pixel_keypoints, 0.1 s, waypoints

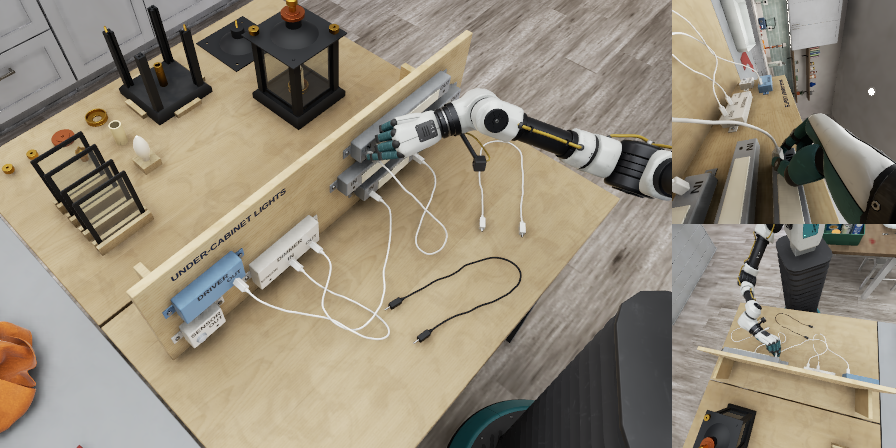R 80 -142 1132, -74 16 65, -58 35 -74, 0, tips 20 37 123, 16 60 126, 7 45 63, -10 43 56, -22 42 51. Base. Camera 1058, 0 -57 -82

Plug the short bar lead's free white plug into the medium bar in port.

R588373500542392504535398499t499492500i499507500m500500502r500499501l501499501
